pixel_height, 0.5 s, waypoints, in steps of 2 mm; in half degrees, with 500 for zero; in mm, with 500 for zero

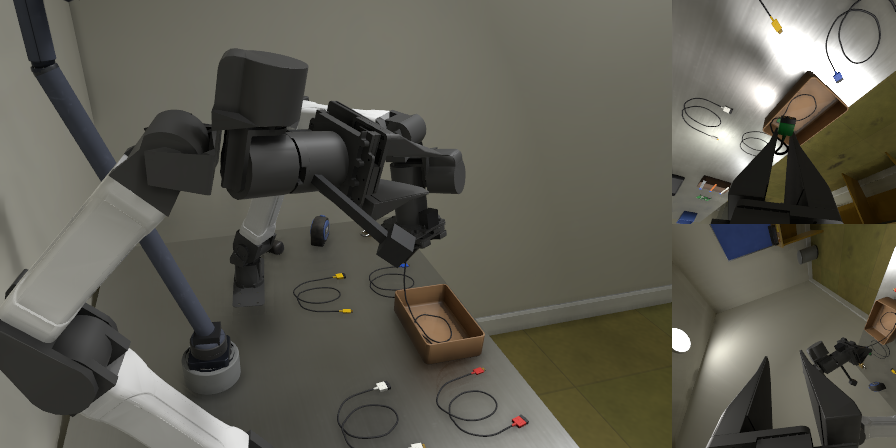R 91 201 500, 78 17 60, -20 98 -1, 40. L 124 515 847, 16 98 -11, 75 -4 66, 16. Camera 1484, 0 46 89, 100 -1 0

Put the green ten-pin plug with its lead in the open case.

R422172642 L419259464506490508490
